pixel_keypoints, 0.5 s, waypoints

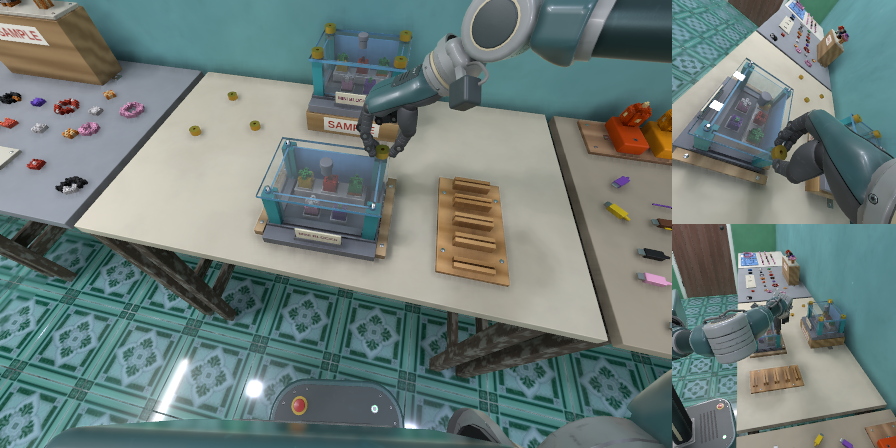R 80 -129 481, 0 54 84, -93 -30 20, 16, tips 14 30 125, 25 61 126, 7 61 125, -10 43 56, -22 42 51. Base. Head 2 57. Camera 454, 0 -55 -84

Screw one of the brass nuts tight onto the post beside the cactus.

R557285504549392499541381505t503517495i497489496m500493497r500500500l501499501 B500500500 E499500
